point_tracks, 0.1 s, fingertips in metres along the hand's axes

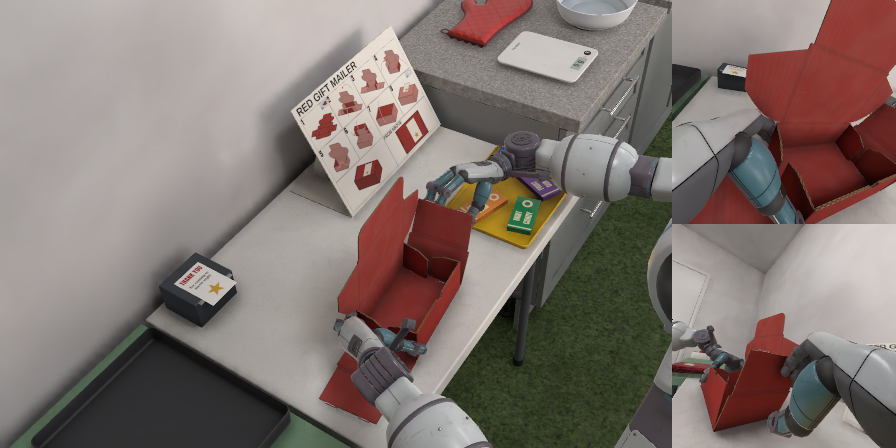R 249 -13 1778, -49 87 -3, -73 -43 -53, 65, tips 21 14 153, 29 98 154, 6 101 154. L 98 222 1635, 48 6 88, 82 32 -47, 119, tips 22 26 147, 32 -129 152, 8 -129 154. Base. Camera 1338, -8 -72 -69
0: (474.2, 169.9, 1.781)
1: (460.2, 225.3, 1.800)
2: (435.1, 208.7, 1.755)
3 thumb: (0.021, 0.014, 0.153)
4 index: (0.029, 0.098, 0.154)
5 middle: (0.006, 0.101, 0.154)
10: (356.3, 335.7, 1.529)
11: (412.8, 345.6, 1.602)
12: (354.8, 319.1, 1.667)
13 thumb: (0.022, 0.026, 0.147)
14 index: (0.032, -0.129, 0.152)
15 middle: (0.008, -0.129, 0.154)
base: (0.000, 0.000, 0.000)

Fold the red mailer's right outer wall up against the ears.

0: (468.5, 170.6, 1.766)
1: (452.5, 225.7, 1.791)
2: (430.1, 209.9, 1.735)
4 index: (0.029, 0.102, 0.154)
10: (357.3, 334.7, 1.531)
11: (413.2, 346.5, 1.603)
12: (355.4, 319.5, 1.669)
13 thumb: (0.017, 0.007, 0.150)
14 index: (0.030, -0.104, 0.157)
15 middle: (0.006, -0.117, 0.155)
